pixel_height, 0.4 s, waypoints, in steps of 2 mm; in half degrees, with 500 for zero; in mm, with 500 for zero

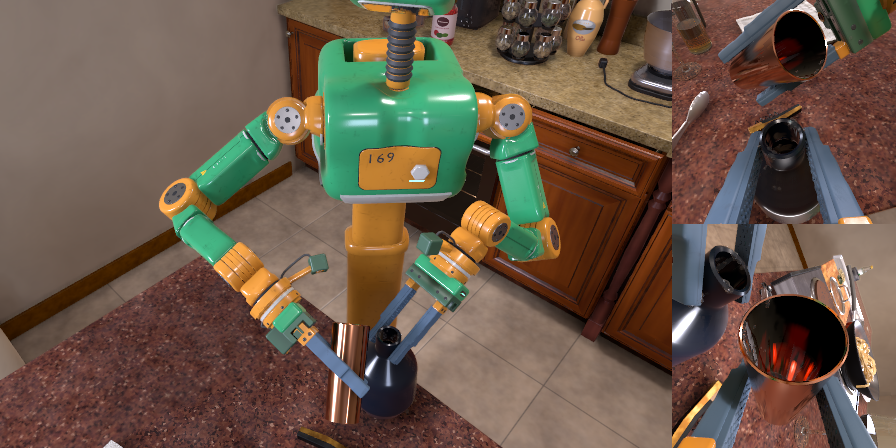R 27 620 384, 72 43 -54, -1 -78 -63, 48. L 70 634 456, -63 60 -49, -61 1 80, 37. Camera 1695, 0 66 75, 100 0 0

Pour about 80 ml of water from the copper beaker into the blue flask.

R324380532527511486490 L385344530501500499490
